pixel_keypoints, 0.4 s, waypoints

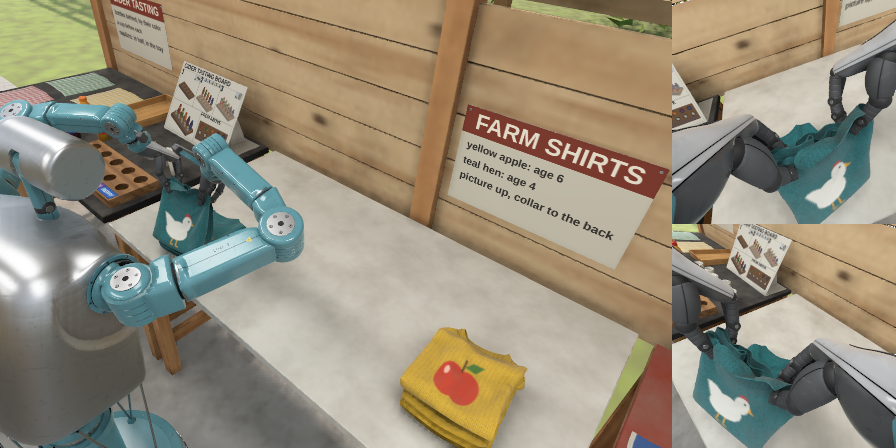R -357 -65 1243, -49 74 47, 35 -32 88, 4, tips 15 35 125, 20 54 125, 4 53 125. L -459 -102 1284, 14 97 21, -56 25 -79, 4, tips 15 -36 124, 21 -55 125, 4 -54 124. Base. Camera 906, 4 -80 -60

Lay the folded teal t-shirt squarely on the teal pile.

R392411524372464520375462514t502523491i500487494m500494497 L336382522341446519345444514t503479492i499512495m501505497 B500500500
